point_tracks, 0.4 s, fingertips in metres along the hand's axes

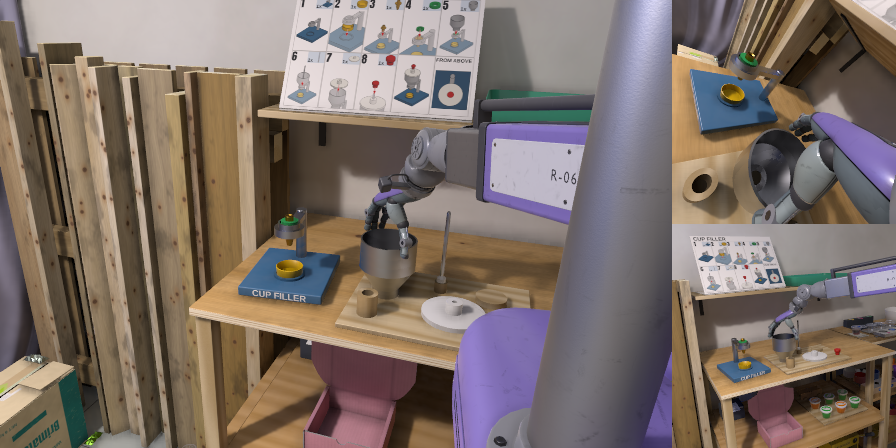R 98 33 974, -3 93 36, -43 -33 84, 93, tips 15 -15 118, 21 114 112, 4 116 116, -13 115 114, -29 111 92. Camera 1300, 3 -93 -36
0: (389.6, 180.0, 0.931)
1: (401.4, 251.0, 0.927)
2: (371.3, 229.8, 1.021)
3 thumb: (0.015, -0.015, 0.118)
4 index: (0.021, 0.114, 0.112)
5 middle: (0.004, 0.116, 0.116)
6 ring: (-0.013, 0.115, 0.114)
7 little: (-0.029, 0.111, 0.092)

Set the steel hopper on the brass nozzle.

0: (389.5, 181.5, 0.932)
1: (401.4, 252.5, 0.927)
2: (371.3, 231.1, 1.022)
3 thumb: (0.015, -0.016, 0.119)
4 index: (0.021, 0.108, 0.117)
5 middle: (0.004, 0.109, 0.121)
6 ring: (-0.013, 0.109, 0.118)
7 little: (-0.029, 0.103, 0.097)
